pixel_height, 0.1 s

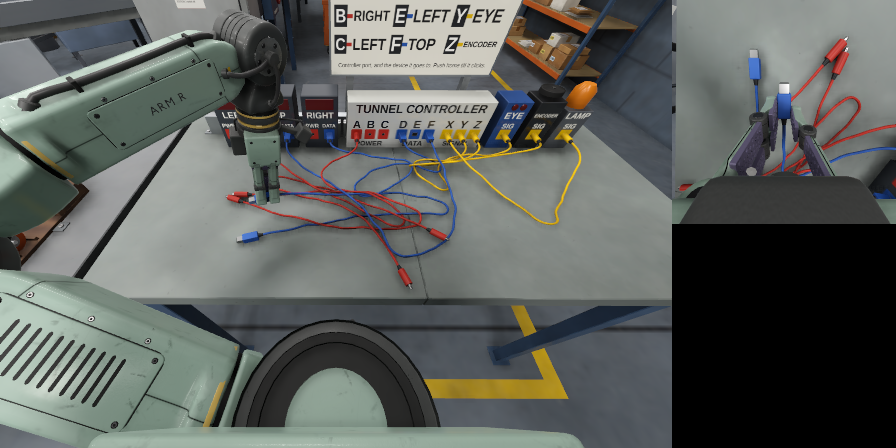R -141 349 359, -13 99 -4, -30 0 95, 16. Base. Head 0 52. Camera 428, 0 78 62, 100 0 0

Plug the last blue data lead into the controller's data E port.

R271166135499524500484 B500500500
